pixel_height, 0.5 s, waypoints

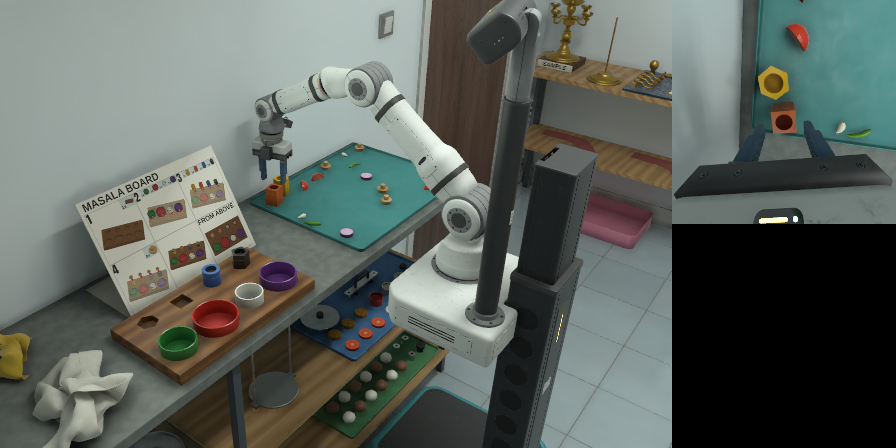R -183 949 1837, 0 100 0, 91 0 -41, 55. Base. Camera 1043, 0 52 86, 100 -1 0

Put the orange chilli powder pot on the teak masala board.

R273190046501501501500 B500500500
